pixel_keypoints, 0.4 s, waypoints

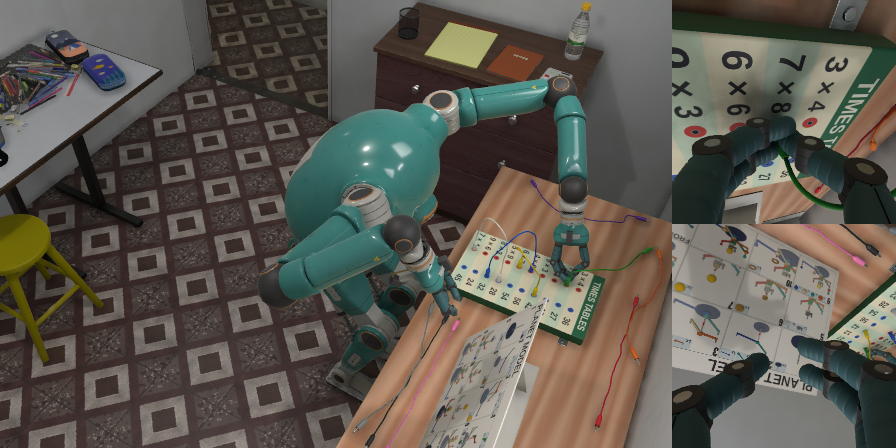R 241 165 1390, 50 63 60, -1 -69 73, 22, tips 0 -20 145, 12 19 146, -12 19 146. L 628 138 1784, 5 97 26, 90 7 -43, 0, tips 0 5 143, 12 1 144, -12 -11 146. Base. Camera 2193, 0 -69 -72

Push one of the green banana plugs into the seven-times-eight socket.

R590565500614625502613606498t500501500i500500500m500501500 L732511500t500503500i500498500m500498500 B501500500
